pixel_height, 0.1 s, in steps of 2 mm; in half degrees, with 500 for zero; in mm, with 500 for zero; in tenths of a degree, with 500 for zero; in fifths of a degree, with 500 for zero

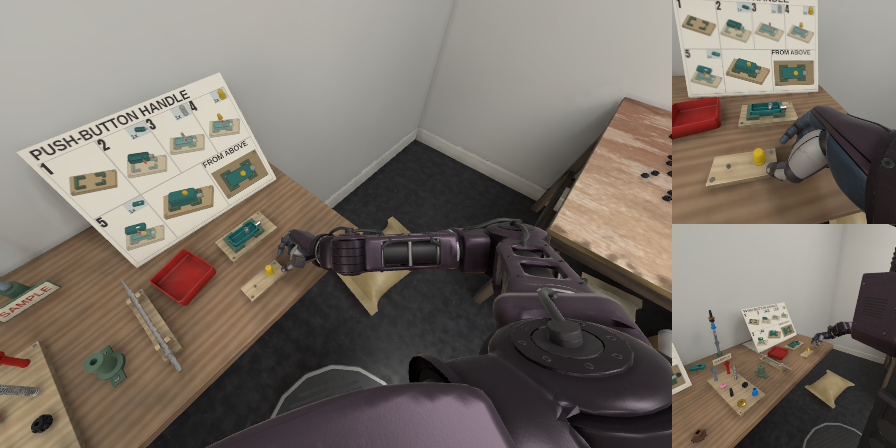R -119 533 277, -59 78 -18, -30 0 95, 18, tips 12 18 105, 13 61 105, 5 36 62, -8 34 56, -18 33 50. Base. Head -18 55. Camera 1349, 0 82 57, 100 0 0

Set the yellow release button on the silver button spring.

R278260407500500500501t500500500i500500500m500500500r500500500l500500500 B500500500 E501500
